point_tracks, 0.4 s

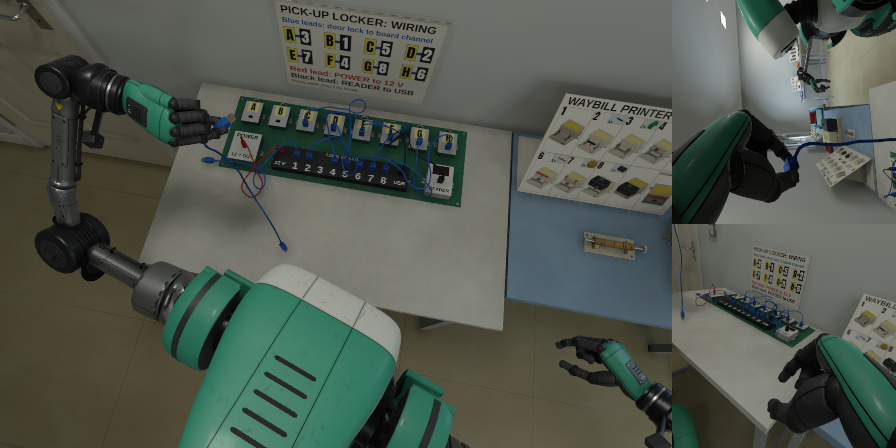R 472 271 794, -54 11 84, -16 -99 3, 12, tips 15 28 124, 15 66 126, 6 44 74, -10 40 66, -21 39 60. L -201 -166 647, 79 -15 60, -51 -70 50, 3, tips 16 -34 125, 17 -59 126, 7 -45 63, -10 -43 56, -22 -42 51. Base. Camera 1061, 0 -32 -95
0: (632.3, 365.6, 0.694)
1: (565.0, 361.9, 0.794)
2: (562.2, 346.5, 0.795)
3: (0.015, 0.028, 0.124)
4: (0.015, 0.066, 0.126)
5: (0.006, 0.044, 0.074)
6: (-0.010, 0.040, 0.066)
7: (-0.021, 0.039, 0.060)
10: (137.5, 124.2, 0.575)
11: (213.3, 120.5, 0.652)
12: (218.0, 128.1, 0.641)
13: (0.016, -0.034, 0.125)
14: (0.017, -0.059, 0.126)
15: (0.007, -0.045, 0.063)
16: (-0.010, -0.043, 0.056)
17: (-0.022, -0.042, 0.051)
base: (0.000, 0.000, 0.000)

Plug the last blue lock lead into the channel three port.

0: (632.4, 365.7, 0.694)
1: (565.0, 362.0, 0.794)
2: (562.2, 346.7, 0.795)
4: (0.015, 0.066, 0.125)
6: (-0.010, 0.040, 0.065)
10: (187.9, 140.8, 0.572)
11: (261.4, 136.0, 0.641)
12: (264.9, 145.5, 0.634)
13: (0.018, -0.056, 0.117)
14: (0.020, -0.035, 0.116)
16: (-0.010, -0.044, 0.055)
